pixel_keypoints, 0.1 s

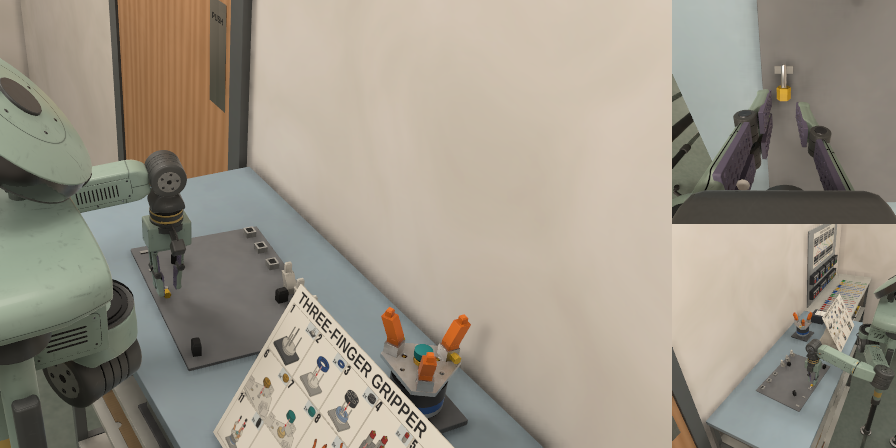R -337 115 1604, -9 85 52, 89 -16 42, 25. Base. Camera 1014, 9 -85 -52

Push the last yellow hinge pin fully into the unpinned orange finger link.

R331519505 B500500500
